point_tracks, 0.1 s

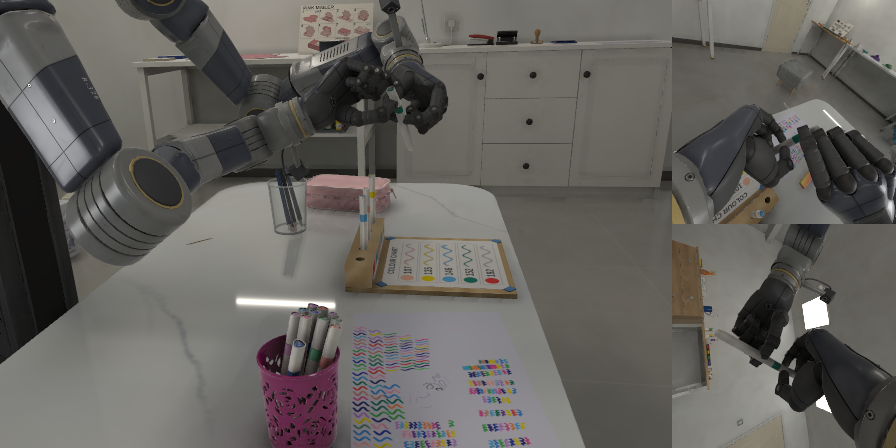R 93 -178 809, 90 14 -42, 32 -86 40, 0, tips 16 36 106, 19 55 108, 6 45 63, -10 43 57, -22 42 51. L 95 -146 842, -49 74 -46, -84 -25 49, 0, tips 17 -36 106, 19 -55 109, 7 -45 63, -10 -43 56, -22 -42 51. Base. Camera 404, -3 -94 -33
0: (325.4, 93.3, 0.860)
1: (398.9, 102.8, 0.805)
2: (402.8, 91.9, 0.813)
3: (0.016, 0.036, 0.106)
4: (0.019, 0.055, 0.108)
5: (0.006, 0.045, 0.063)
6: (-0.010, 0.043, 0.057)
7: (-0.022, 0.042, 0.051)
10: (432.9, 72.9, 0.898)
11: (393.6, 122.6, 0.847)
12: (405.8, 124.8, 0.838)
13: (0.017, -0.036, 0.106)
14: (0.019, -0.055, 0.109)
15: (0.007, -0.045, 0.063)
16: (-0.010, -0.043, 0.056)
17: (-0.022, -0.042, 0.051)
base: (0.000, 0.000, 0.000)

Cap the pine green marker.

0: (326.6, 96.1, 0.864)
1: (399.9, 106.0, 0.810)
2: (403.6, 94.7, 0.818)
3: (0.021, 0.060, 0.089)
4: (0.024, 0.032, 0.088)
7: (-0.021, 0.042, 0.051)
10: (431.9, 70.3, 0.892)
11: (392.5, 120.3, 0.842)
12: (404.6, 122.2, 0.832)
13: (0.021, -0.060, 0.089)
14: (0.025, -0.031, 0.089)
17: (-0.022, -0.041, 0.051)
